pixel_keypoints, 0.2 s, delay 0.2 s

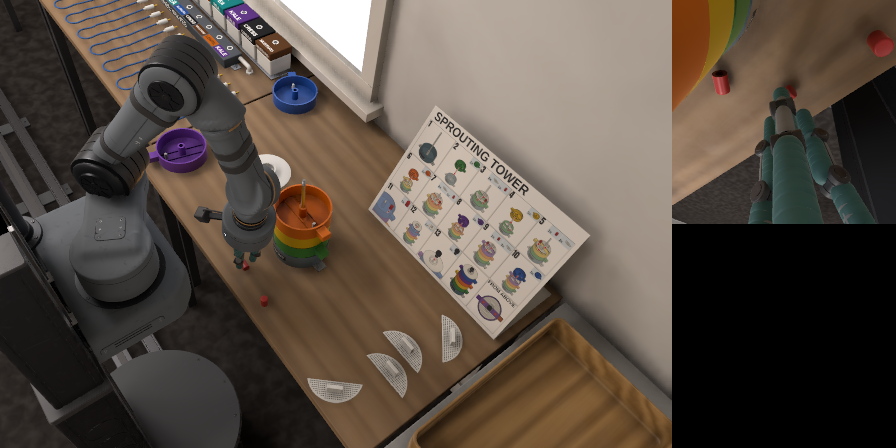R -198 71 1235, -19 44 88, 54 79 -27, 22. Base. Camera 1092, 8 -60 -80

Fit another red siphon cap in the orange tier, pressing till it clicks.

R410517513402539513413565511 B500500500
